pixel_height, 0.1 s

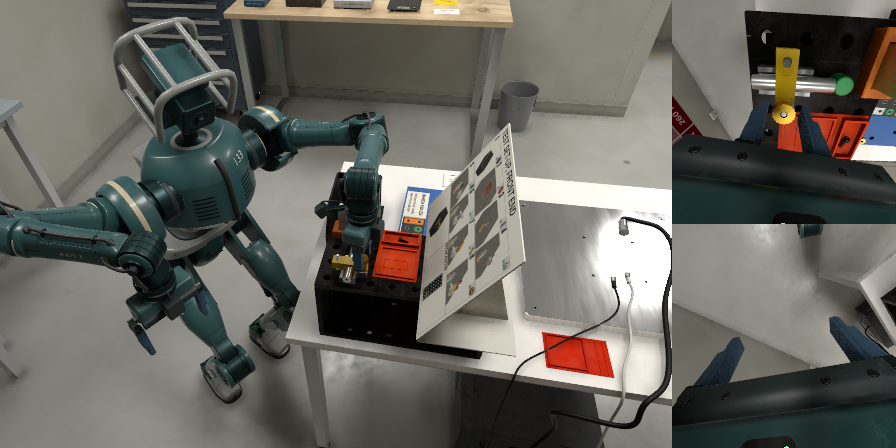R -340 754 533, 0 100 0, 68 0 73, 110. L 26 768 717, 0 100 0, 38 0 93, 38. Base. Camera 1022, -3 68 73, 100 4 0

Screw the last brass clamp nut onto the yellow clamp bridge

L361249274500494499500 B500500500
